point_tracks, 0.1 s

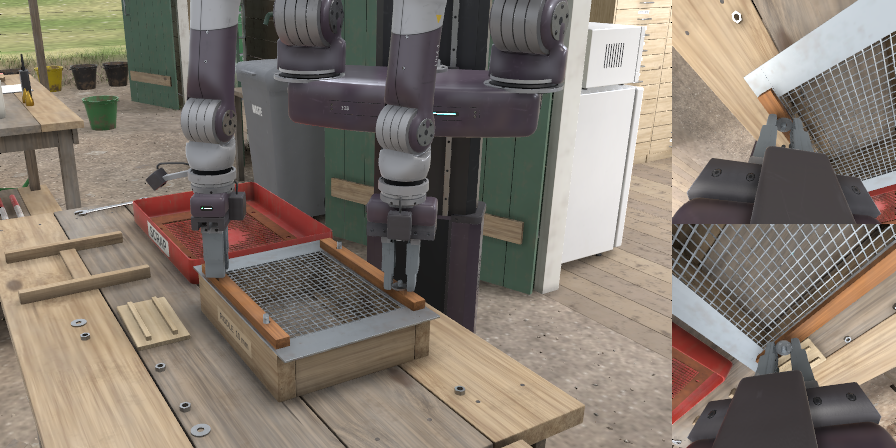R -182 63 1085, 0 94 33, -3 33 -94, 21. L 94 81 1036, 0 94 33, -98 -7 18, 22. Base. Camera 532, 0 -94 -34
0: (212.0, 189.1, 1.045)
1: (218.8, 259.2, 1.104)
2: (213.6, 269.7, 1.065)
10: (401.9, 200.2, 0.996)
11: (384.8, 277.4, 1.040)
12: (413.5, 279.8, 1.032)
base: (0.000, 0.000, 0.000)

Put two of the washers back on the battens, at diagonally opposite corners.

0: (211.8, 190.6, 1.046)
1: (217.3, 263.3, 1.095)
2: (214.8, 268.3, 1.076)
10: (402.3, 201.3, 0.996)
11: (392.8, 279.2, 1.038)
12: (406.4, 280.3, 1.034)
